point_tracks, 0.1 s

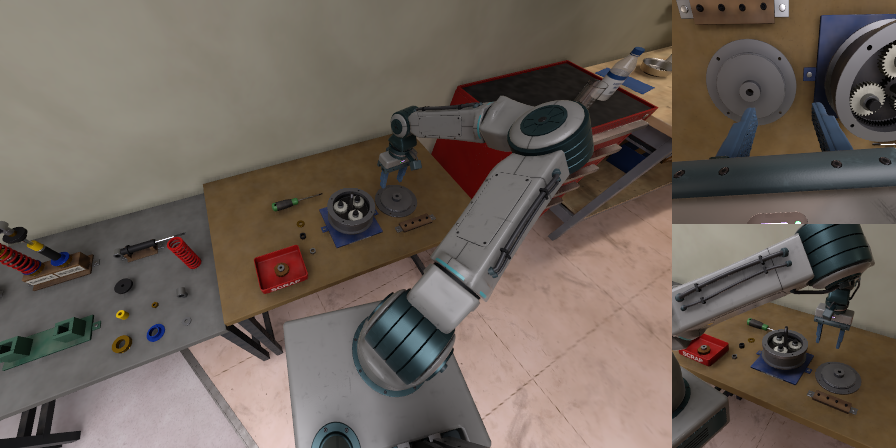R 188 -146 888, -1 57 82, -90 35 -26, 56. Base. Head -12 55. Camera 797, 0 -57 -82
0: (398.0, 151.8, 0.789)
1: (399.9, 176.5, 0.898)
2: (380.9, 183.5, 0.878)
base: (0.000, 0.000, 0.000)
head: (-0.217, 0.968)

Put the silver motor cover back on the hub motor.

0: (403.5, 157.4, 0.836)
1: (404.9, 179.8, 0.945)
2: (387.1, 187.0, 0.925)
head: (-0.216, 0.968)
